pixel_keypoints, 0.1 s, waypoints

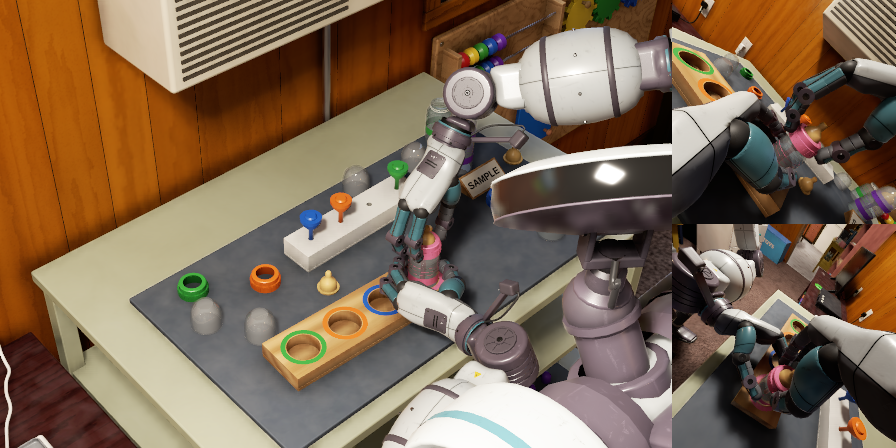R 148 28 1713, 1 76 65, -71 47 -53, 43, tips 21 25 153, 30 88 155, 6 88 154. L 145 72 1745, 3 -47 88, 100 3 -2, 45, tips 21 -25 153, 29 -90 155, 6 -90 155. Base. Camera 1269, 1 -76 -66

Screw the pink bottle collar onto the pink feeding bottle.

R594438501602521493574527508t503534491i499477494m501488496 L589620500601564500570563500t503468492i500523494m500512497 B500500500
